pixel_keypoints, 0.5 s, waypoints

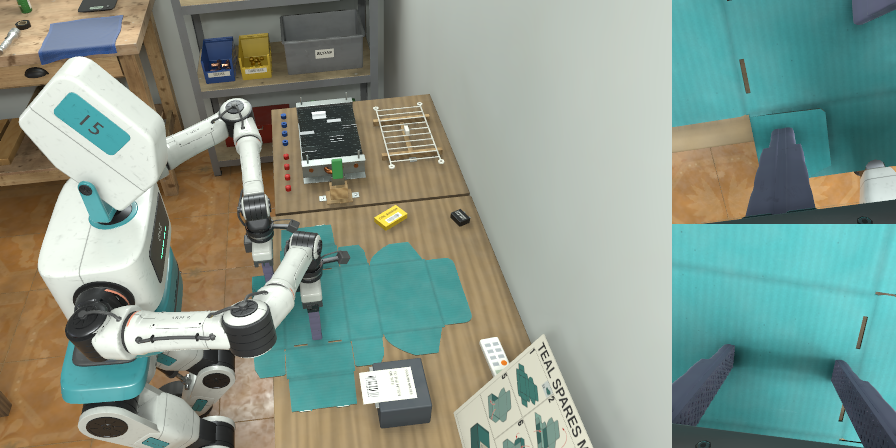R -52 234 1494, 6 72 69, 10 68 -72, 100. L -176 146 1587, 6 72 69, 10 68 -72, 0. Base. Camera 1212, -5 -72 -69

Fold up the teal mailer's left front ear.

R474596505476614504480670505 L426483493433536493433528493 B500500500
